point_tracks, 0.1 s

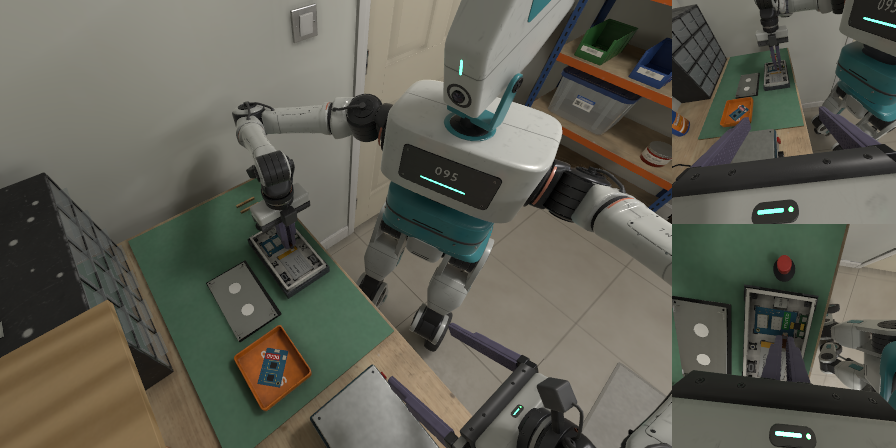R -125 45 854, 0 60 80, 80 -48 36, 9. L 149 216 524, -49 -17 85, 79 -49 36, 128. Base. Camera 1648, 0 -60 -80
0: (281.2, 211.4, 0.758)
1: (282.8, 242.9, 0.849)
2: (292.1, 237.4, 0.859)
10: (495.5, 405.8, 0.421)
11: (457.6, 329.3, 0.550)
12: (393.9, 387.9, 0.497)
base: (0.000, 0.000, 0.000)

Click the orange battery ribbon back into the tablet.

0: (281.3, 212.1, 0.760)
1: (284.2, 242.6, 0.852)
2: (290.7, 238.7, 0.859)
10: (495.2, 406.1, 0.421)
11: (457.5, 329.5, 0.550)
12: (393.7, 388.1, 0.497)
